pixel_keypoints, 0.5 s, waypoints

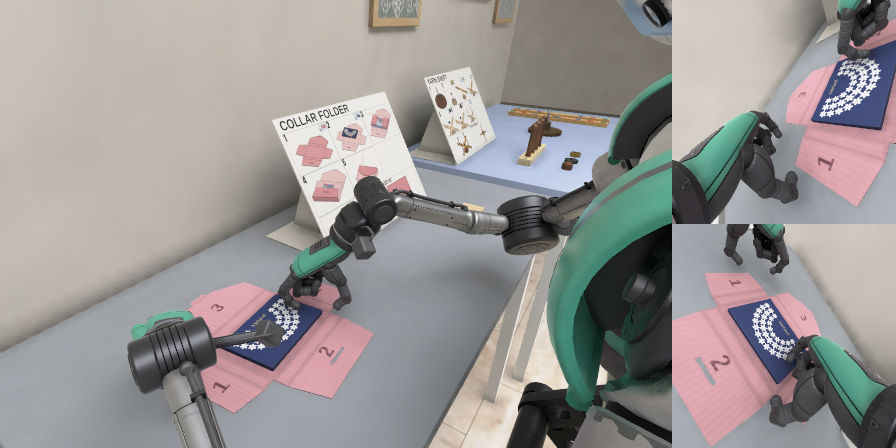R -34 146 711, 6 89 45, -100 3 7, 37, tips 15 11 114, 15 82 114, 6 44 74, -10 40 66, -21 39 60. L -218 204 576, -21 77 60, 37 63 -68, 38, tips 15 -11 114, 15 -83 115, 6 -44 74, -10 -40 66, -21 -39 60. Base. Camera 1289, 1 -89 -46

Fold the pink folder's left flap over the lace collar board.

R474539504498626503463627504t500500500i500502501m500500501r500501500l500500500 L348643514352751510348694514t500500500m500500499r500500500l500500499 B500500500
